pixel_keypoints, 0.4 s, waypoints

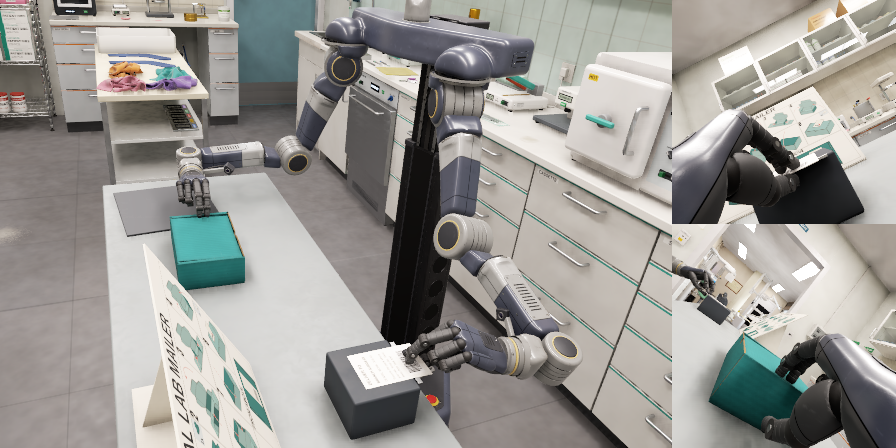R -323 -18 1319, 16 93 -33, 26 -36 -90, 44, tips 15 17 125, 24 75 125, 6 77 125, -10 40 66, -21 39 59. L 126 216 875, -90 40 14, 41 71 57, 3, tips 15 -38 125, 24 -54 127, 6 -58 125, -10 -40 66, -22 -39 60. Base. Camera 1519, 7 -89 -46

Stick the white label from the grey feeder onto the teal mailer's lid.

R363428502367501501367491511t500500500i499491499m499473491r500500501l500500500 L646656498577703497573693500t502483492i497514495m499508497r500500496l501500497 B500500500
